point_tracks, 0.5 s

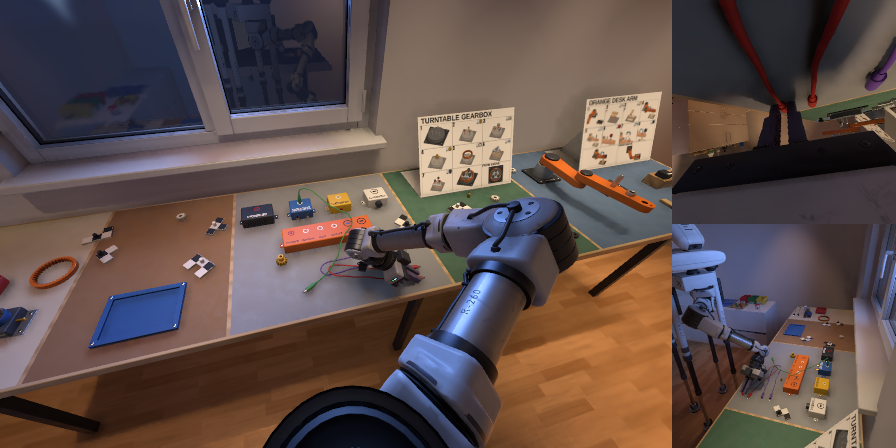R 230 151 755, 77 45 46, -2 -70 72, 11. Base. Head 10 44. Camera 1409, 0 -72 -69
0: (386.3, 259.1, 0.701)
1: (415.6, 279.5, 0.744)
2: (413.1, 270.7, 0.766)
base: (0.000, 0.000, 0.000)
head: (0.174, 0.768)

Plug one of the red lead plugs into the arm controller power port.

0: (388.7, 247.2, 0.668)
1: (416.9, 268.8, 0.718)
2: (415.4, 262.9, 0.732)
head: (0.176, 0.769)
